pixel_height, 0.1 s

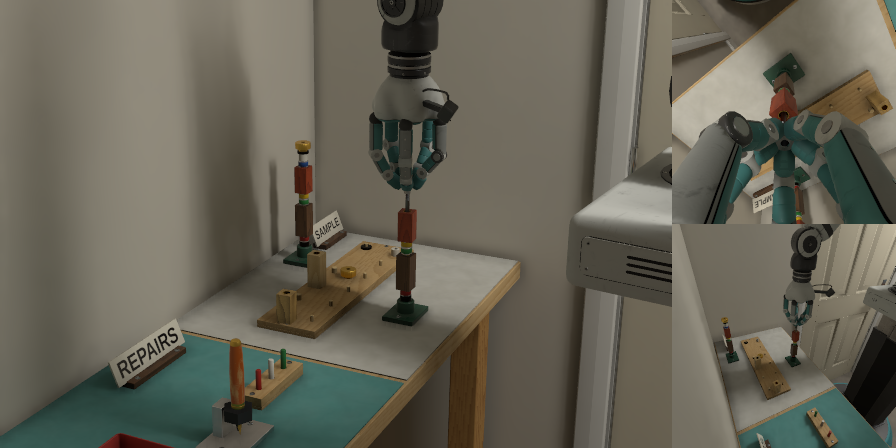R 99 470 1511, 0 100 0, -90 0 44, 11, tips 0 -13 146, 12 -4 146, 8 11 146, -8 11 146, -12 -3 146. Camera 683, 0 34 94, 100 0 0

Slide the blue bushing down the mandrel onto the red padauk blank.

R406184202500500500489t500513492i483504489m487486488r512486489l518505488
